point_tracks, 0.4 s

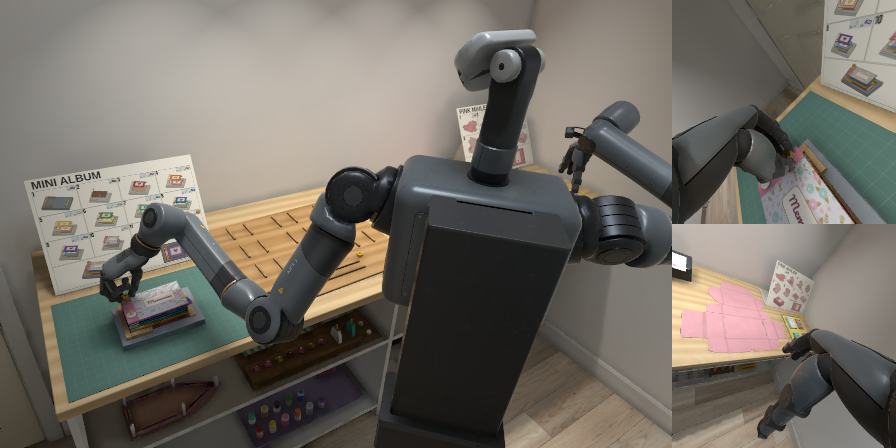R 619 -120 1246, -7 85 52, 21 -50 84, 96, tips 17 -13 122, 29 106 123, 6 107 125, -18 107 121. L -498 163 1121, -7 85 52, 93 -14 35, 10, tips 17 -35 123, 25 -61 124, 6 -62 124, -13 -41 59. Base. Camera 847, 7 -85 -52
0: (585.8, 134.1, 1.183)
1: (574.5, 186.9, 1.197)
2: (565.6, 168.4, 1.294)
3: (0.017, -0.013, 0.122)
4: (0.029, 0.106, 0.123)
5: (0.006, 0.107, 0.125)
6: (-0.018, 0.107, 0.121)
10: (116.0, 250.3, 1.059)
11: (131.7, 290.7, 1.126)
12: (118.0, 293.1, 1.116)
13: (0.017, -0.035, 0.123)
14: (0.025, -0.061, 0.124)
15: (0.006, -0.062, 0.124)
16: (-0.013, -0.041, 0.059)
base: (0.000, 0.000, 0.000)

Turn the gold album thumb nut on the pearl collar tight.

0: (585.1, 134.0, 1.183)
1: (573.9, 186.7, 1.197)
2: (565.0, 168.2, 1.295)
10: (116.2, 251.1, 1.060)
11: (127.5, 294.0, 1.119)
12: (121.8, 290.8, 1.127)
13: (0.020, -0.056, 0.115)
14: (0.024, -0.051, 0.121)
15: (0.006, -0.053, 0.120)
16: (-0.013, -0.041, 0.057)
